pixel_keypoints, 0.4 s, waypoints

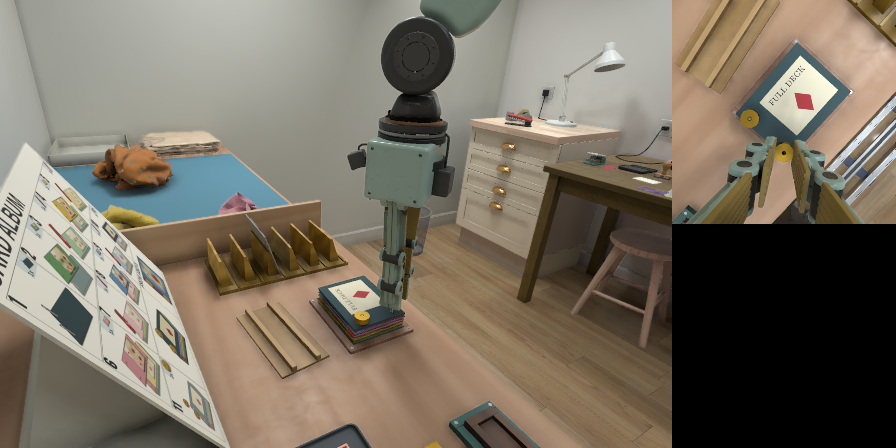R 94 103 617, -3 91 40, 47 -34 81, 21. Base. Camera 1218, 3 -92 -40

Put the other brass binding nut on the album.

R564501508553612511560595504 B500500500
